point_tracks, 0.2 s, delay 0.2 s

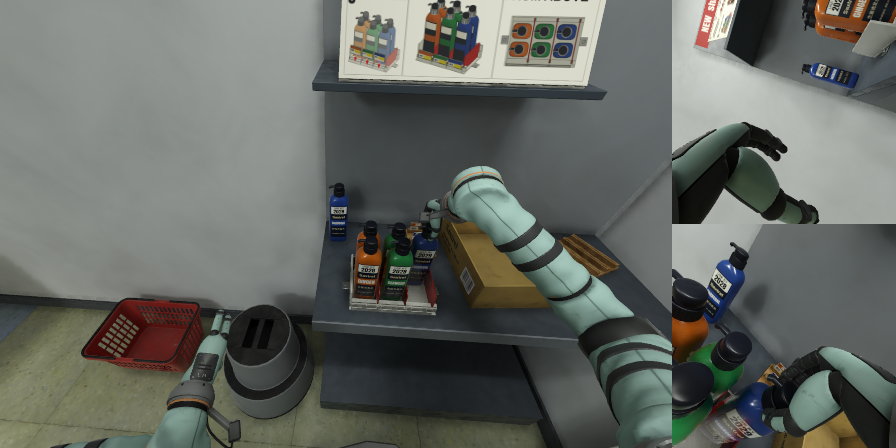R 220 19 615, -2 75 66, 2 -66 75, 25, tips 13 20 104, 18 58 105, 3 58 105. L -235 226 523, -30 3 95, -23 97 -10, 65, tips 12 0 104, 18 -78 105, 3 -78 105. Base. Head -11 38. Camera 1437, 1 -75 -67
0: (442.5, 188.8, 0.536)
1: (430.0, 237.7, 0.598)
2: (425.4, 224.8, 0.632)
3: (0.013, 0.020, 0.104)
4: (0.018, 0.058, 0.105)
5: (0.003, 0.058, 0.105)
10: (209.0, 364.2, 0.408)
11: (213.0, 356.2, 0.519)
12: (224.6, 313.7, 0.527)
13: (0.012, 0.000, 0.104)
14: (0.018, -0.078, 0.105)
15: (0.003, -0.078, 0.105)
base: (0.000, 0.000, 0.000)
head: (-0.196, 0.660)

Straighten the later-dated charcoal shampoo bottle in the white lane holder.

0: (442.1, 188.4, 0.534)
1: (428.6, 235.3, 0.602)
2: (426.0, 226.7, 0.625)
3: (0.014, 0.035, 0.100)
4: (0.017, 0.047, 0.102)
5: (0.003, 0.053, 0.103)
10: (208.7, 364.5, 0.408)
11: (212.7, 356.5, 0.518)
12: (224.4, 313.9, 0.527)
14: (0.017, -0.078, 0.105)
